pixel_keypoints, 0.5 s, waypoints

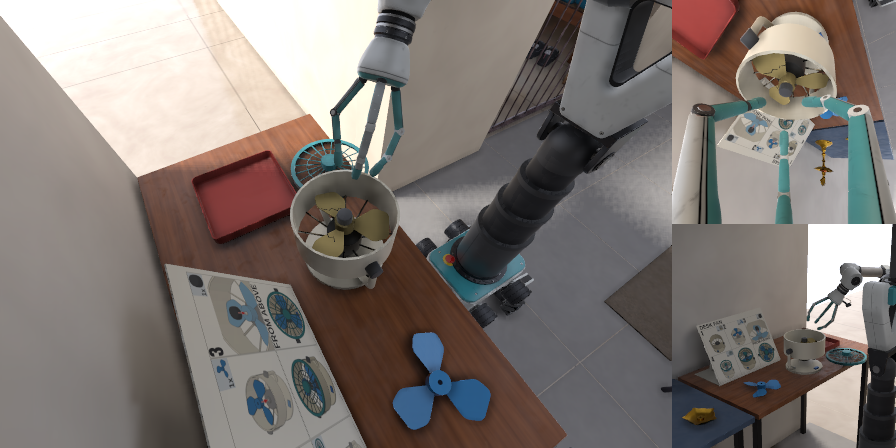R 37 -102 554, -24 89 39, 81 40 -43, 61, tips 0 -37 199, 32 19 200, -32 19 199. Camera 1414, -2 -54 -84

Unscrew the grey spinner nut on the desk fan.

R540313489502406498540431481t500500500i500500500m501500499
